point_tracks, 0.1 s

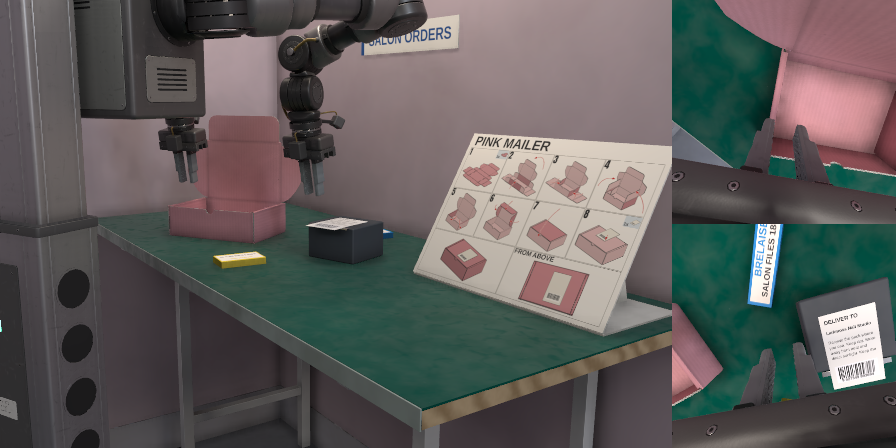R -48 -76 1505, 11 94 31, 76 12 -64, 22. L -366 -116 1706, 6 94 33, 91 8 -41, 22. Base. Camera 338, 0 -98 -18
0: (306.1, 134.1, 1.468)
1: (306.0, 187.3, 1.518)
2: (320.1, 189.0, 1.492)
10: (180.4, 128.6, 1.666)
11: (194.2, 176.9, 1.697)
12: (180.2, 175.9, 1.715)
base: (0.000, 0.000, 0.000)

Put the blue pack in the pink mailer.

0: (306.1, 134.2, 1.468)
1: (306.0, 187.3, 1.518)
2: (320.2, 189.0, 1.492)
10: (173.1, 128.6, 1.668)
11: (186.9, 176.8, 1.700)
12: (172.6, 175.9, 1.716)
base: (0.000, 0.000, -0.034)
